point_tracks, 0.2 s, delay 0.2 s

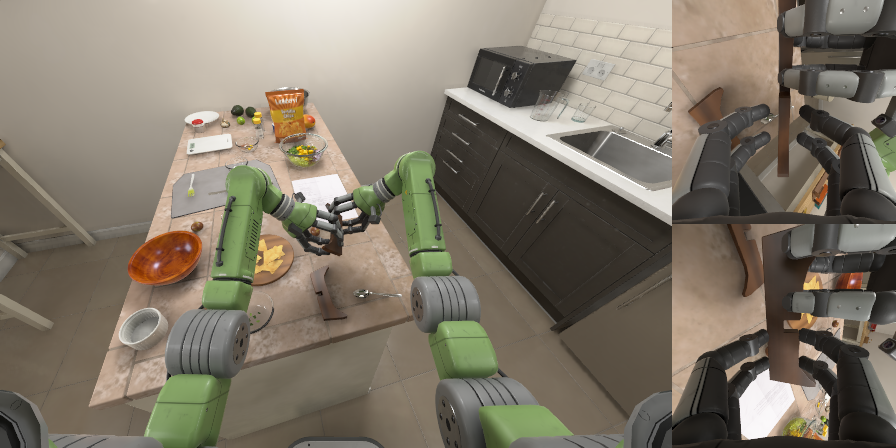R 7 -3 721, -71 50 50, -71 -50 -50, 29, tips 18 -22 145, 18 23 145, -18 24 146, -18 -24 146. L -9 47 664, 71 52 48, 71 -50 -50, 32, tips 18 24 147, 18 -24 146, -18 -24 146, -18 24 146. Base. Head 0 45. Camera 651, 0 -71 -71
0: (370.0, 199.0, 0.661)
1: (343.4, 226.3, 0.733)
2: (331.3, 217.7, 0.708)
3: (0.018, -0.022, 0.145)
4: (0.018, 0.023, 0.145)
5: (-0.018, 0.024, 0.146)
6: (-0.018, -0.024, 0.146)
10: (296.1, 216.5, 0.606)
11: (338.7, 236.0, 0.651)
12: (324.9, 245.1, 0.677)
13: (0.018, 0.024, 0.147)
14: (0.018, -0.024, 0.146)
15: (-0.018, -0.024, 0.146)
16: (-0.018, 0.024, 0.146)
base: (0.000, 0.000, 0.000)
head: (0.000, 0.780)

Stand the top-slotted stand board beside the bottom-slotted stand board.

0: (370.0, 198.9, 0.660)
1: (341.6, 224.9, 0.729)
2: (333.2, 219.0, 0.712)
3: (0.018, 0.005, 0.132)
4: (0.018, -0.017, 0.124)
5: (-0.018, -0.017, 0.124)
6: (-0.018, 0.017, 0.124)
10: (297.5, 217.7, 0.609)
11: (339.9, 236.9, 0.654)
12: (326.1, 246.0, 0.680)
14: (0.018, -0.024, 0.147)
15: (-0.018, -0.024, 0.147)
16: (-0.018, 0.024, 0.147)
